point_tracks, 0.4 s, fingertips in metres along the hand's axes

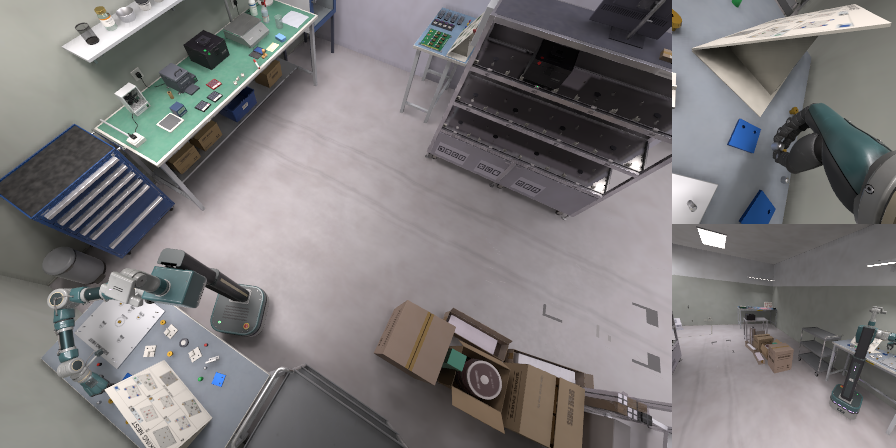R -1162 824 1409, -15 58 80, 80 55 -24, 7, tips 15 32 124, 24 55 126, 6 53 125, -10 42 56, -22 42 51. Base. Camera 2585, 1 -42 -91
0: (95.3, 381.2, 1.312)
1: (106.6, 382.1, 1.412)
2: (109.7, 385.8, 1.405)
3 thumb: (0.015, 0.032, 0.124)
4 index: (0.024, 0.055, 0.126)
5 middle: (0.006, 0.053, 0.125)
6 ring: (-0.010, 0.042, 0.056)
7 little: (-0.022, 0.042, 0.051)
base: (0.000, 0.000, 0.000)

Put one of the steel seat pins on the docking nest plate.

0: (95.2, 381.1, 1.312)
1: (106.9, 382.5, 1.411)
2: (109.2, 385.2, 1.406)
3 thumb: (0.017, 0.044, 0.121)
4 index: (0.022, 0.048, 0.124)
5 middle: (0.006, 0.049, 0.123)
6 ring: (-0.011, 0.042, 0.057)
7 little: (-0.021, 0.042, 0.051)
base: (0.000, -0.001, -0.216)
